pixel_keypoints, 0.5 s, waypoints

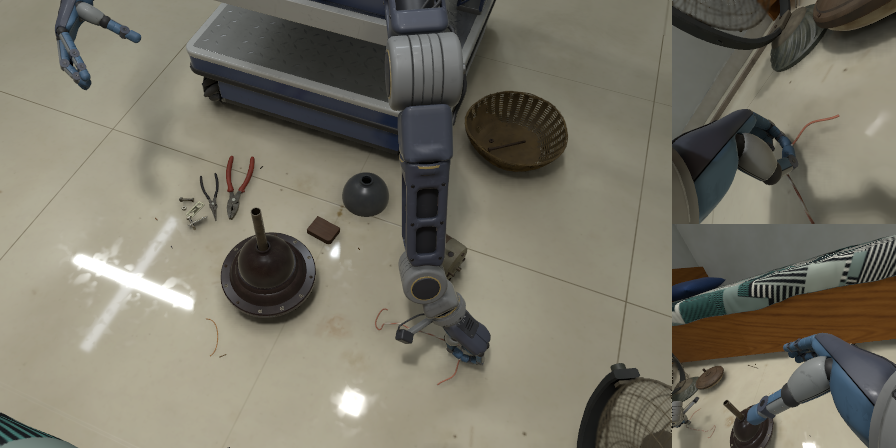R -336 -249 832, 74 67 10, -59 71 -40, 81, tips 13 -10 103, 18 89 104, 3 90 105, -11 90 102. L 230 242 1019, 2 59 81, -88 -38 30, 0, tips 15 -34 91, 16 -42 92, 6 -37 53, -8 -35 48. Camera 1000, 0 -56 -83

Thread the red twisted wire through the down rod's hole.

R211164500299220500249279500 L625590459612651452624657450t503484489i504515489m500500500r500499499
